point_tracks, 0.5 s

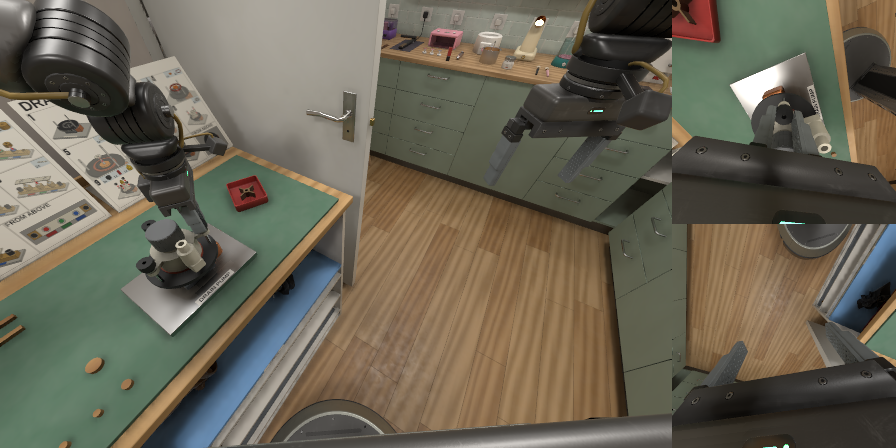R 296 -75 384, 0 67 74, -100 4 -4, 110. L -267 -5 488, 0 67 74, 39 68 -62, 23. Camera 1359, 0 -67 -74
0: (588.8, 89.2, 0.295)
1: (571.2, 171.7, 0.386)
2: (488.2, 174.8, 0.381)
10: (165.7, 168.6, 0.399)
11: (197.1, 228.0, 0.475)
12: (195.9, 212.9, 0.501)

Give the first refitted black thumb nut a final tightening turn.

0: (589.0, 89.2, 0.295)
1: (571.3, 171.8, 0.386)
2: (488.3, 174.8, 0.381)
10: (165.8, 168.6, 0.399)
11: (198.6, 230.4, 0.471)
12: (194.6, 210.7, 0.506)
